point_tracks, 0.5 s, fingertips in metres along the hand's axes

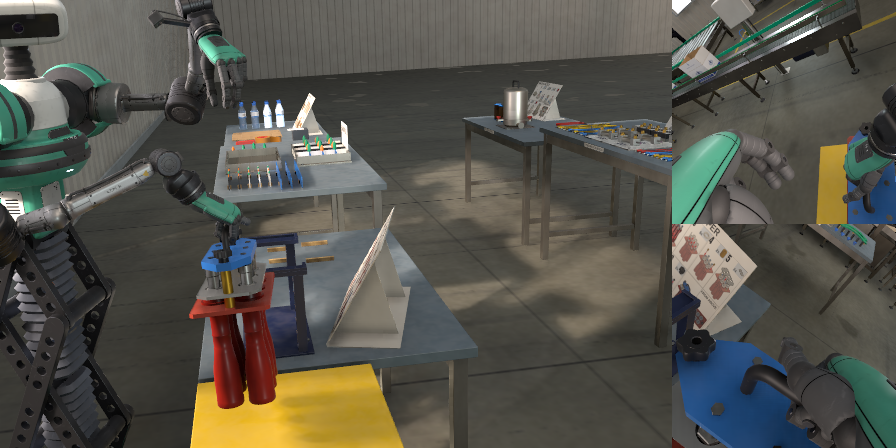R -232 51 1403, -3 92 39, 98 -6 20, 0, tips 54 100 78, 22 42 68, 5 43 58, -12 40 55, -25 35 66. L -237 -256 1414, 5 96 28, -64 -18 75, 46, tips 15 -16 124, 24 -77 125, 6 -78 125, -10 -40 66, -22 -40 59. Base. Camera 799, -5 -96 -28
0: (220.5, 193.2, 1.356)
1: (217.7, 248.1, 1.401)
2: (227.6, 247.5, 1.405)
3 thumb: (0.054, 0.100, 0.078)
4 index: (0.022, 0.042, 0.068)
5 middle: (0.005, 0.043, 0.058)
6 ring: (-0.012, 0.040, 0.055)
7 little: (-0.025, 0.035, 0.066)
10: (215.3, 40.2, 1.380)
11: (213.0, 99.1, 1.439)
12: (229.3, 100.7, 1.389)
13 thumb: (0.015, -0.016, 0.124)
14 index: (0.024, -0.077, 0.125)
15 middle: (0.006, -0.078, 0.125)
16 ring: (-0.010, -0.040, 0.066)
17 little: (-0.022, -0.040, 0.059)
base: (0.000, 0.000, 0.000)

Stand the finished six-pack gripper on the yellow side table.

0: (216.3, 183.5, 1.354)
1: (215.1, 239.5, 1.396)
2: (224.9, 238.7, 1.400)
4 index: (0.023, 0.045, 0.061)
5 middle: (0.005, 0.047, 0.053)
6 ring: (-0.013, 0.043, 0.051)
7 little: (-0.028, 0.036, 0.061)
10: (211.3, 38.7, 1.382)
11: (209.6, 97.7, 1.440)
12: (225.7, 99.1, 1.390)
14 index: (0.023, -0.078, 0.125)
16 ring: (-0.010, -0.040, 0.065)
17 little: (-0.021, -0.039, 0.059)
base: (0.041, -0.021, 0.000)
